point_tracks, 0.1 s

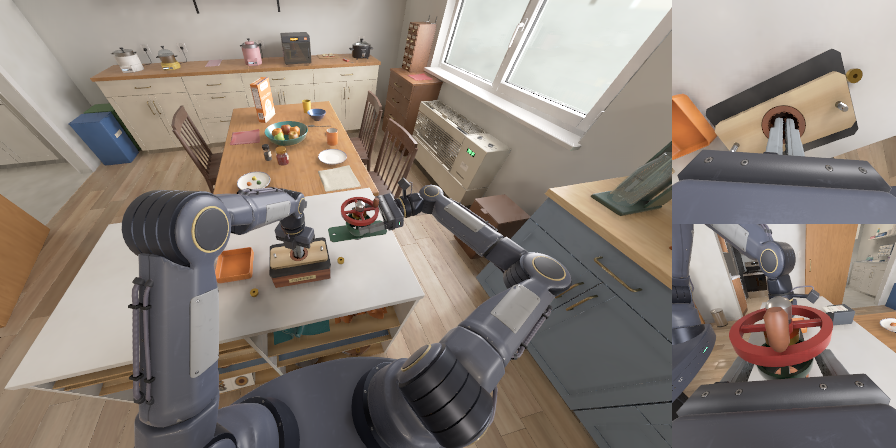R 72 -13 692, -96 28 3, -18 -72 67, 79. L -125 96 753, 0 68 73, 95 23 -21, 4. Base. Camera 721, 0 -68 -73
0: (396.0, 208.0, 0.689)
1: (362.7, 230.8, 0.659)
2: (354.5, 208.0, 0.726)
10: (293.0, 228.0, 0.665)
11: (301.0, 252.6, 0.751)
12: (294.5, 250.7, 0.756)
base: (0.000, 0.000, 0.000)

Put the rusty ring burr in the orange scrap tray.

0: (396.2, 207.8, 0.688)
1: (361.9, 228.1, 0.664)
2: (355.3, 209.7, 0.718)
10: (293.6, 229.7, 0.671)
11: (301.9, 254.0, 0.756)
12: (294.6, 251.9, 0.762)
